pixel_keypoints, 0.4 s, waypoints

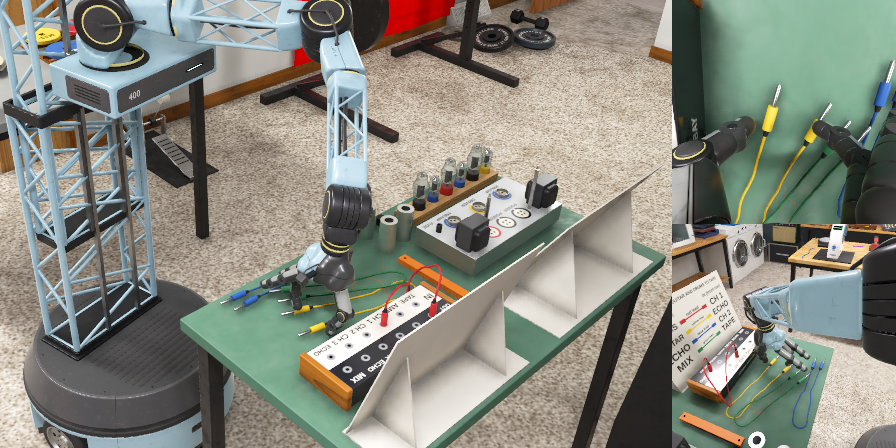R -45 191 1788, -24 81 54, -73 -51 45, 73, tips 0 -49 176, 30 123 159, 0 47 178, -30 125 157. Base. Camera 1184, 5 -83 -55

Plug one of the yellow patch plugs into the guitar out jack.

R491571503490649506466623500t500513498i500497502m500480497r500494505 B500500500
